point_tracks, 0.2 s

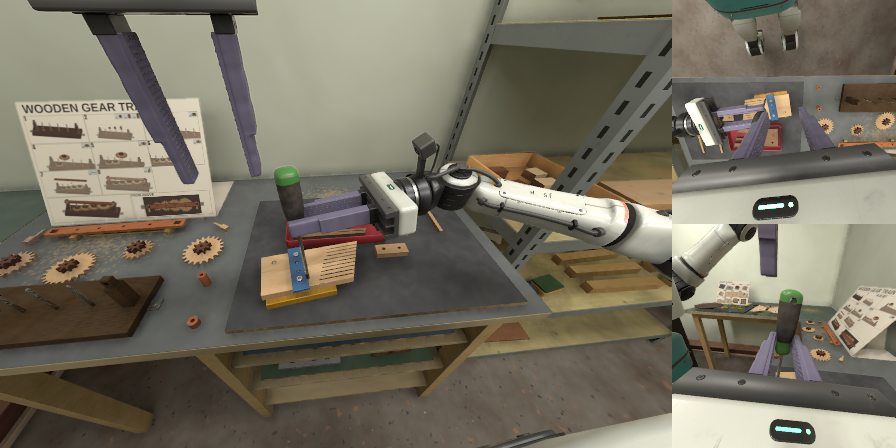R -60 -5 347, -97 22 -8, -19 -56 81, 30. L -122 -63 239, 0 75 66, -97 16 -18, 56. Base. Camera 424, 0 -76 -65
0: (370.6, 203.5, 0.357)
1: (297.2, 228.9, 0.327)
2: (295.5, 211.3, 0.368)
10: (163.2, 8.9, 0.160)
11: (181.4, 168.4, 0.232)
12: (256.8, 160.6, 0.246)
base: (0.000, 0.000, 0.000)

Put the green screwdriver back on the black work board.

0: (381.5, 199.9, 0.350)
1: (307.5, 225.6, 0.333)
2: (307.5, 214.9, 0.369)
10: (65.4, 2.8, 0.134)
11: (119.3, 184.7, 0.206)
12: (207.7, 175.1, 0.219)
